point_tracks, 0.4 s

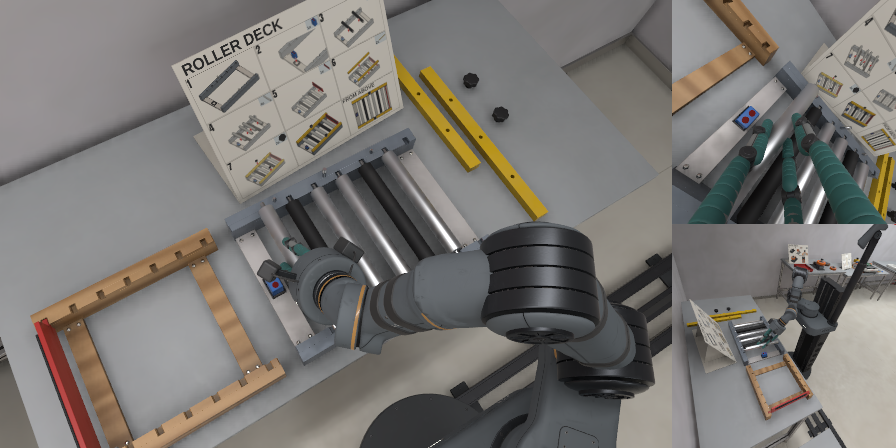R -73 55 883, -36 -20 91, -37 -87 -33, 36. Base. Camera 1783, 5 -39 -92
0: (315.4, 274.8, 0.774)
1: (299.6, 268.2, 0.893)
2: (286.8, 241.1, 0.874)
base: (0.000, 0.000, 0.000)

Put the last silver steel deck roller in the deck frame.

0: (315.1, 279.5, 0.799)
1: (299.3, 271.7, 0.917)
2: (287.7, 247.1, 0.900)
